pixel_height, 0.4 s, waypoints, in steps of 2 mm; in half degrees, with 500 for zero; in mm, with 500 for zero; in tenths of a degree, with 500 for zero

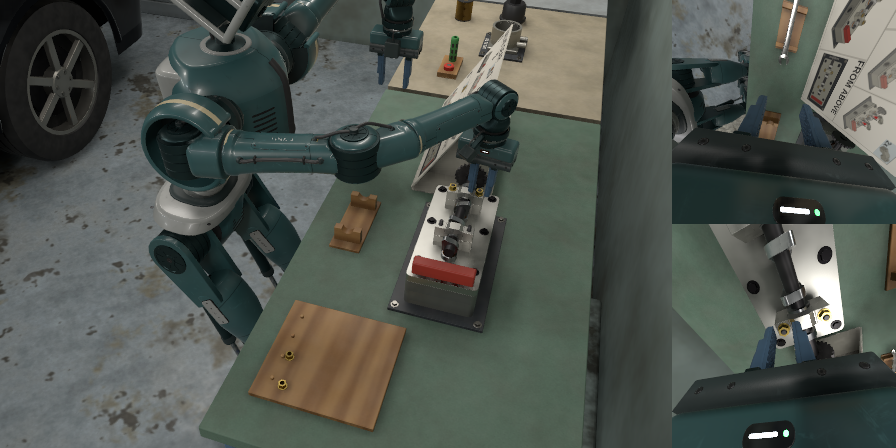R 298 832 1056, 0 100 0, -89 0 45, 24. L 132 741 1343, -1 100 0, 95 1 -31, 47. Base. Camera 1823, 0 66 75, 100 0 0

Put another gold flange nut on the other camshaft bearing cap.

R480183501500499500501 L393079541 B500500500
